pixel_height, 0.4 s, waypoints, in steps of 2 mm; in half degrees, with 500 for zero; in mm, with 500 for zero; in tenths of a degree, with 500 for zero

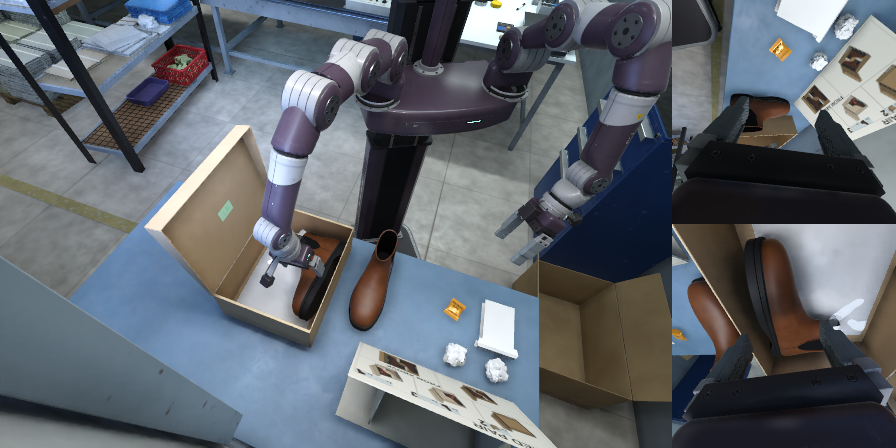R -61 785 435, 23 96 17, -92 16 35, 94. L 460 679 444, -46 85 -26, -5 -31 -95, 94. Base. Camera 1727, 3 80 59, 100 -4 0

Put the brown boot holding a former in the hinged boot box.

R302265471 L507274486510447515500 B500500500
